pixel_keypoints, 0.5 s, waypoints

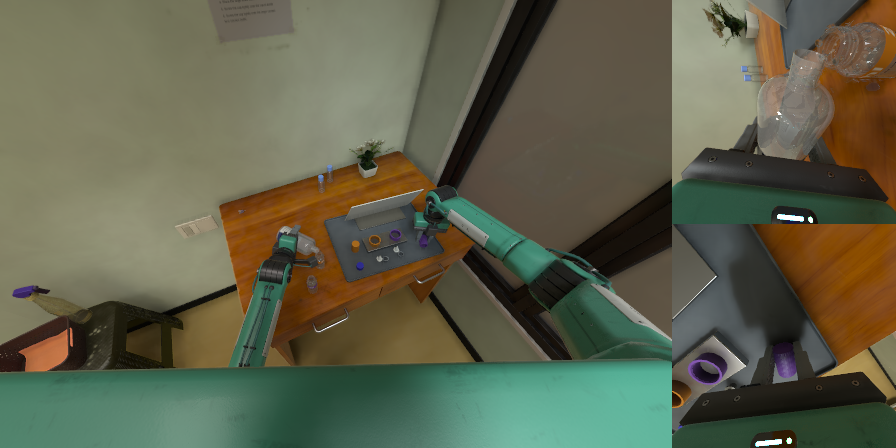R 324 57 920, 0 65 76, 99 9 -7, 27. L -138 44 858, 13 -44 89, -17 87 46, 60. Base. Head -1 52. Camera 776, 0 -62 -79

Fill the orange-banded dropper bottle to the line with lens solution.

R595489500580520500590522501 L449547501458529498461504503 B500500500
